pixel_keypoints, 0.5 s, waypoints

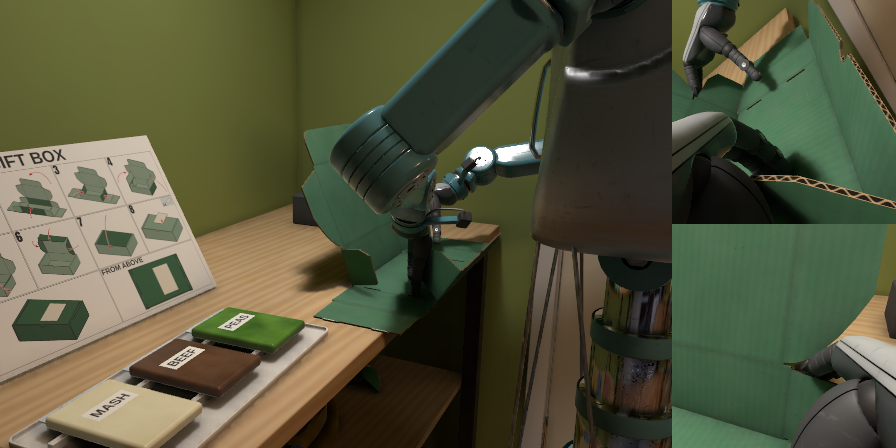R 157 25 1303, -31 87 -37, -88 -12 46, 96, tips 15 -12 123, 20 106 124, 4 106 125. L 145 101 1105, 0 96 27, -14 27 -95, 64, tips 14 -5 124, 21 -86 125, 4 -83 124. Base. Camera 1181, 0 -97 -24

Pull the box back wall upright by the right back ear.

R604444483612525485562510490t500501501i501498501m500500500 L582496501579604506580583493t501492500i500502500m500500501 B500500500
